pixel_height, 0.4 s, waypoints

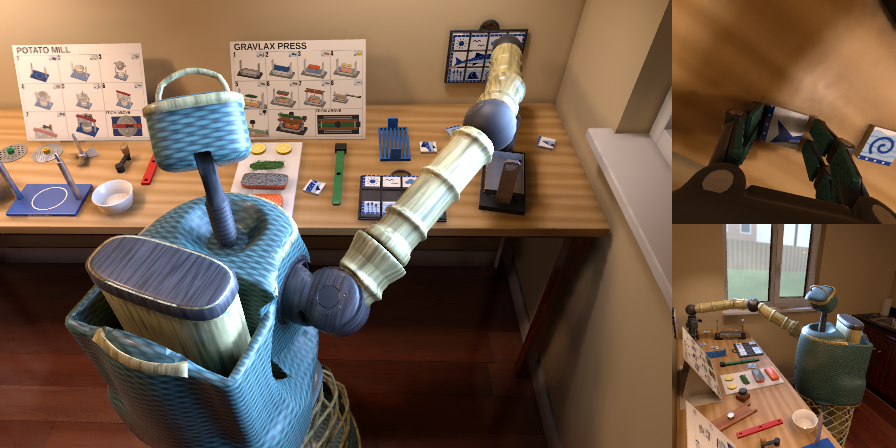R 470 973 1432, 0 100 0, -97 0 -24, 62. Base. Camera 997, -3 71 70, 100 4 0

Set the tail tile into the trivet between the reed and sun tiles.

R492117022500500500477
